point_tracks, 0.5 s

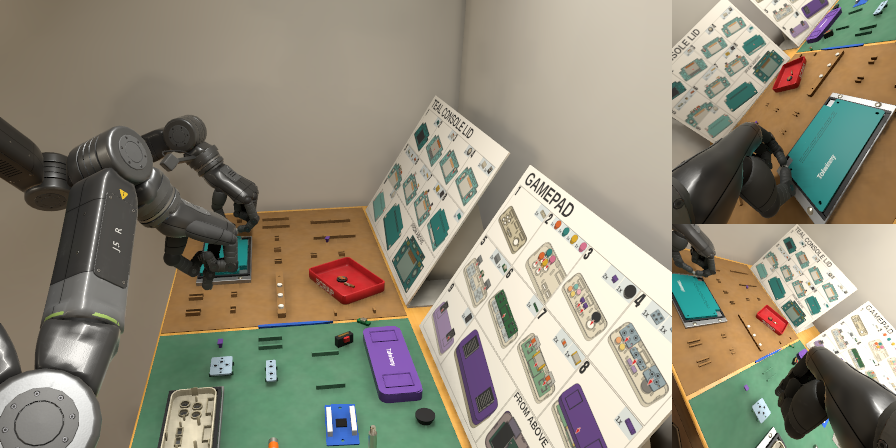R -176 80 829, 1 91 41, 83 -23 51, 0, tips 21 44 80, 17 47 124, 6 43 74, -10 40 66, -22 38 60. L -198 17 1225, 1 91 41, -96 -10 25, 0, tips 18 -35 107, 19 -54 109, 6 -45 63, -10 -43 56, -22 -42 51. Base. Camera 538, -1 -91 -41
0: (197.9, 200.2, 0.780)
1: (199.8, 283.4, 0.824)
2: (213.4, 279.3, 0.834)
3: (0.021, 0.044, 0.080)
4: (0.017, 0.047, 0.124)
5: (0.006, 0.043, 0.074)
6: (-0.010, 0.040, 0.066)
7: (-0.022, 0.038, 0.060)
10: (233.1, 175.4, 1.176)
11: (233.2, 230.7, 1.227)
12: (242.3, 231.8, 1.222)
13: (0.018, -0.035, 0.107)
14: (0.019, -0.054, 0.109)
15: (0.006, -0.045, 0.063)
16: (-0.010, -0.043, 0.056)
17: (-0.022, -0.042, 0.051)
base: (0.000, 0.000, 0.000)

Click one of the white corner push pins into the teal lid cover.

0: (198.0, 200.2, 0.780)
1: (199.8, 283.5, 0.824)
2: (213.5, 279.4, 0.834)
3: (0.022, 0.045, 0.080)
4: (0.018, 0.047, 0.124)
5: (0.007, 0.043, 0.074)
10: (232.9, 178.7, 1.177)
11: (233.0, 233.9, 1.228)
12: (242.0, 234.9, 1.223)
13: (0.019, -0.040, 0.105)
14: (0.020, -0.049, 0.105)
